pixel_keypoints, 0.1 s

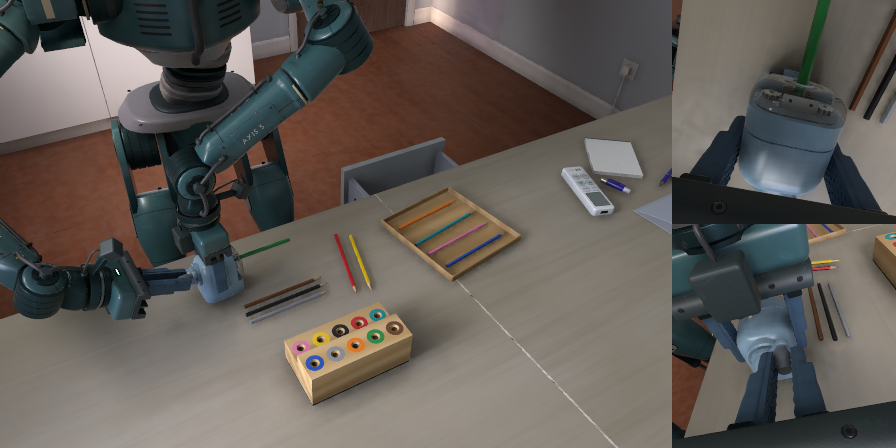R -253 91 942, 76 -1 65, 55 56 -63, 14. L -214 84 1000, 1 76 65, 55 54 -64, 61. Base. Camera 762, 0 -76 -65

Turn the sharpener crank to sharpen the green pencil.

R276615526345597522352614526 L366494504384589508370557498 B500500500
